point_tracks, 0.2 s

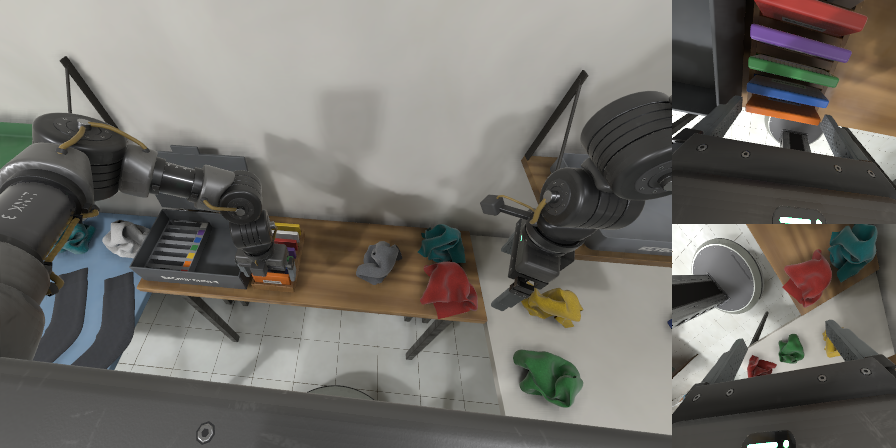R 302 90 520, 0 58 82, 44 -73 52, 110. L -173 131 766, 0 58 81, 99 8 -6, 110. Base. Head 6 54. Camera 778, 0 -58 -81
0: (543.5, 237.3, 0.422)
1: (498.9, 305.7, 0.486)
2: (508.7, 245.4, 0.554)
10: (259.7, 249.7, 0.669)
11: (293.7, 275.1, 0.762)
12: (245.1, 270.5, 0.770)
base: (0.000, 0.000, 0.000)
head: (0.100, 0.951)

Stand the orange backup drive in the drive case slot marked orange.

0: (543.4, 237.3, 0.422)
1: (498.8, 305.7, 0.486)
2: (508.7, 245.4, 0.554)
10: (259.7, 249.6, 0.669)
11: (289.5, 274.6, 0.764)
12: (249.2, 270.8, 0.770)
